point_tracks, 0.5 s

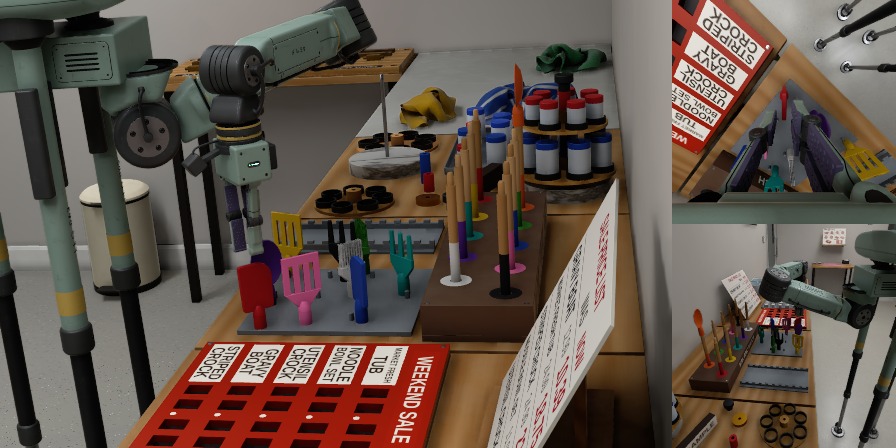R -122 22 1606, 8 95 31, -46 -24 85, 19. Base. Camera 655, -8 -95 -31
0: (240.9, 157.9, 1.569)
1: (255.3, 242.1, 1.590)
2: (244.6, 235.3, 1.623)
base: (0.000, 0.000, 0.000)

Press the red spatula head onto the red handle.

0: (243.0, 178.7, 1.579)
1: (257.2, 262.1, 1.599)
2: (246.5, 255.0, 1.632)
